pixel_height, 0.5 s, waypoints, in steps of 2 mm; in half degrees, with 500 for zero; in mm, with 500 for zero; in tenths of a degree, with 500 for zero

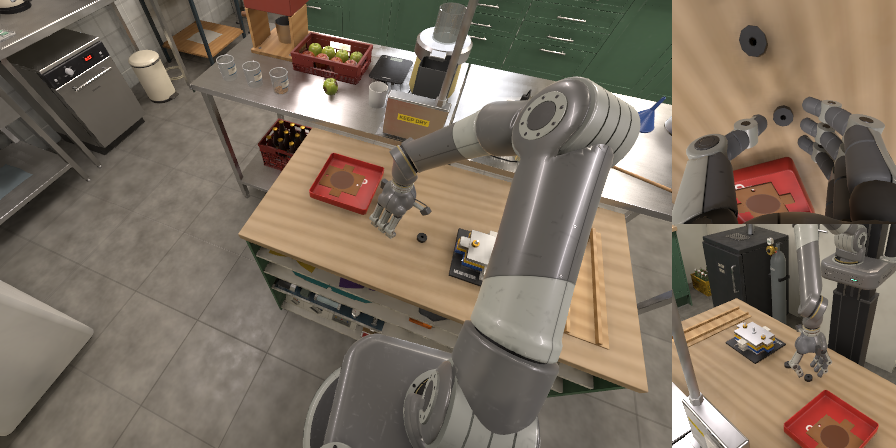R 184 817 550, 0 100 0, -71 0 -71, 45, tips 0 -35 176, 30 32 178, 0 33 178, -30 32 178. Base. Camera 1730, 0 83 55, 100 0 0

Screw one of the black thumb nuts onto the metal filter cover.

R390224442500501500501t500500500i500500500m500500500r500500500 B500500500
